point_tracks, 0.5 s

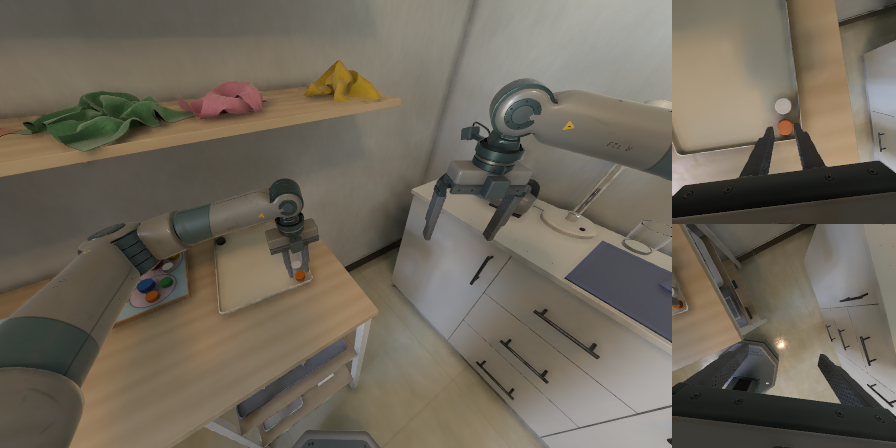R 277 21 507, 0 76 65, 100 1 -1, 128. L -113 138 674, 0 76 65, 91 -27 32, 36. Base. Camera 586, 0 -76 -65
0: (479.5, 186.5, 0.429)
1: (424.5, 232.2, 0.508)
2: (490.2, 232.7, 0.506)
10: (292.6, 240.6, 0.596)
11: (306.2, 265.7, 0.683)
12: (288.2, 272.0, 0.665)
base: (0.000, 0.000, 0.000)

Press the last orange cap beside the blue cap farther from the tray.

0: (479.3, 186.4, 0.430)
1: (424.5, 232.2, 0.508)
2: (490.2, 232.7, 0.506)
10: (293.4, 246.1, 0.610)
11: (306.6, 270.1, 0.698)
12: (289.0, 276.3, 0.680)
